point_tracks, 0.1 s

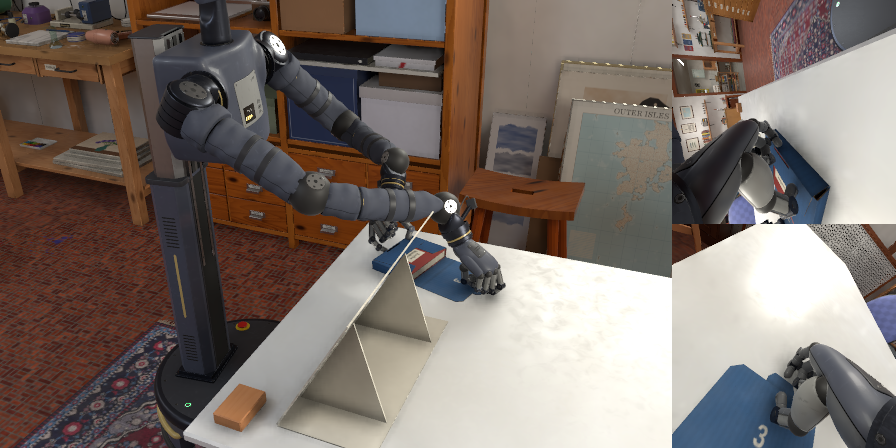R 335 158 1633, 0 86 50, 79 31 -53, 11, tips 17 28 107, 18 66 108, 6 43 74, -10 40 66, -21 39 60. L 155 53 1781, 47 87 -13, 84 -41 35, 38, tips 13 -10 114, 15 -84 116, 6 -43 74, -10 -40 66, -21 -40 60. Base. Camera 1666, -4 -88 -47
0: (484.2, 247.4, 1.572)
1: (472.7, 288.6, 1.641)
2: (484.8, 293.4, 1.624)
3: (0.017, 0.028, 0.107)
4: (0.018, 0.066, 0.108)
5: (0.006, 0.043, 0.074)
6: (-0.010, 0.040, 0.066)
7: (-0.021, 0.039, 0.060)
10: (373.3, 202.8, 1.797)
11: (405.3, 238.9, 1.791)
12: (386.8, 248.5, 1.771)
13: (0.013, -0.010, 0.114)
14: (0.015, -0.084, 0.116)
15: (0.006, -0.043, 0.074)
16: (-0.010, -0.040, 0.066)
17: (-0.021, -0.040, 0.060)
base: (0.000, 0.000, 0.000)

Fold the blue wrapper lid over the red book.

0: (481.8, 247.6, 1.577)
1: (470.3, 288.8, 1.646)
2: (482.3, 293.6, 1.629)
3: (0.017, 0.028, 0.106)
4: (0.018, 0.065, 0.108)
5: (0.006, 0.043, 0.075)
6: (-0.009, 0.040, 0.066)
10: (373.9, 205.4, 1.800)
11: (402.9, 243.2, 1.793)
12: (389.1, 250.0, 1.777)
13: (0.021, -0.015, 0.115)
14: (0.015, -0.083, 0.115)
15: (0.006, -0.044, 0.074)
17: (-0.021, -0.039, 0.060)
